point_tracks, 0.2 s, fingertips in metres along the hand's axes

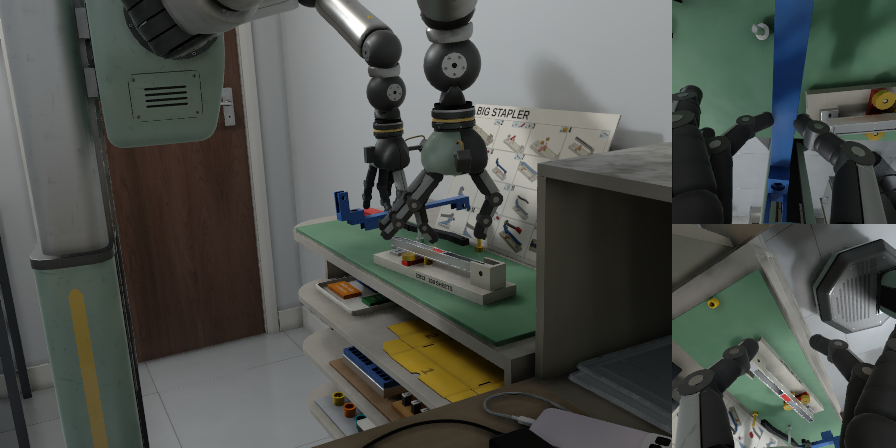R 173 9 971, 7 96 26, -100 8 -2, 50, tips 0 -35 145, 23 102 130, 0 33 147, -23 102 130. L 116 -32 1366, 8 96 26, 38 21 -90, 18, tips 0 19 144, 23 -82 144, 0 -17 146, -23 -80 145. Base. Camera 1203, -6 -97 -25
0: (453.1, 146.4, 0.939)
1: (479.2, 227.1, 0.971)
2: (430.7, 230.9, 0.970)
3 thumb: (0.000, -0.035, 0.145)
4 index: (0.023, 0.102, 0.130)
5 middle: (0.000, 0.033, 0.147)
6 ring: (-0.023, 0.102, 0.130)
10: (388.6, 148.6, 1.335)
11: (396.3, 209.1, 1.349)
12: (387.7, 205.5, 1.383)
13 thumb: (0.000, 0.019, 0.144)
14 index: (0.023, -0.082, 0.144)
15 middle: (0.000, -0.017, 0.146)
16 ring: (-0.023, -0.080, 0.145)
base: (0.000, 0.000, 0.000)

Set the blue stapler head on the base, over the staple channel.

0: (453.0, 145.7, 0.936)
1: (479.7, 226.9, 0.966)
2: (430.8, 230.8, 0.965)
4 index: (0.023, 0.103, 0.129)
5 middle: (0.000, 0.034, 0.147)
6 ring: (-0.023, 0.103, 0.129)
10: (390.1, 148.6, 1.314)
11: (394.9, 209.4, 1.334)
12: (392.9, 206.6, 1.357)
13 thumb: (0.000, -0.003, 0.135)
15 middle: (0.000, 0.015, 0.130)
16 ring: (-0.023, -0.079, 0.145)
